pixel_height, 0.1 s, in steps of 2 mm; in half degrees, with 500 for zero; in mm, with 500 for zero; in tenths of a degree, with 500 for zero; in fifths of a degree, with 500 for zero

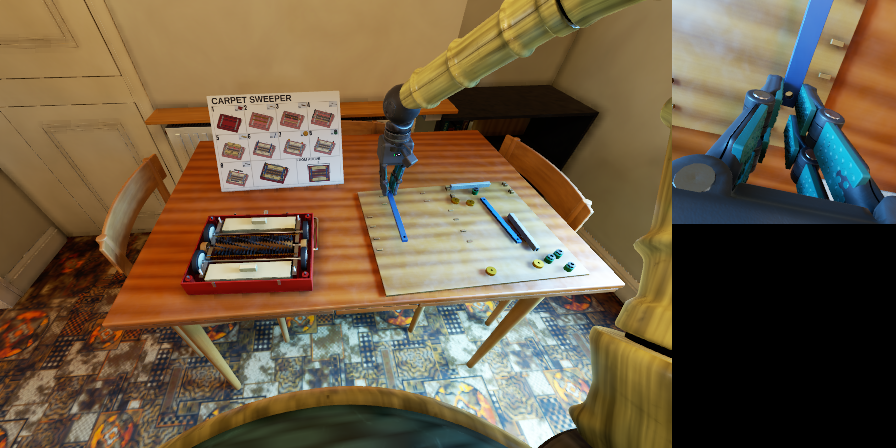R 151 487 652, 0 100 0, -100 0 -8, 13. Base. Head -8 44. Camera 1372, 0 70 71, 100 0 0

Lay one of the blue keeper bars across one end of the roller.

R369186445499501501487 B500500500
